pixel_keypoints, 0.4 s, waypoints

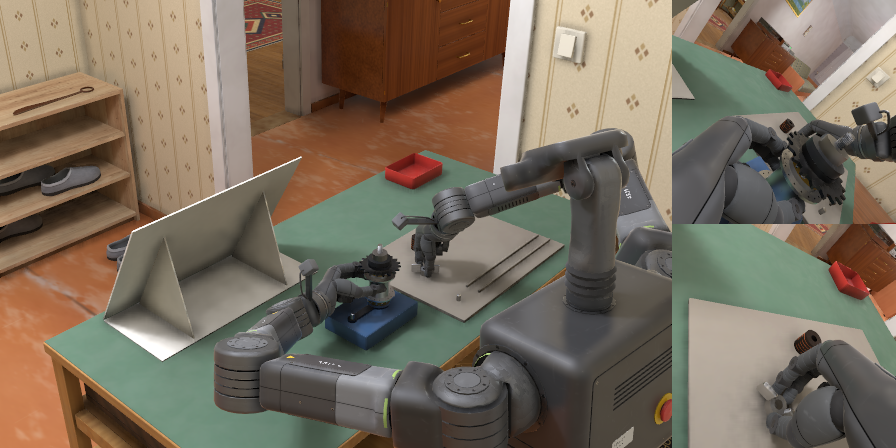R 194 93 1804, 0 87 49, -17 -48 86, 15, tips 15 32 125, 24 62 126, 7 61 125, -10 40 66, -21 39 60. L 77 113 1642, 95 1 30, 26 47 -84, 34, tips 15 -23 124, 24 -72 126, 6 -72 125, -10 -43 56, -22 -42 51. Base. Camera 991, 0 -87 -49

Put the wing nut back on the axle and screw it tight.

R592491500590568503587560496t501512496i499494498m500495498r500500498l500501498 L480584500541591503535576496t507463485i498520494m499516494r500500500l501500500 B500500500
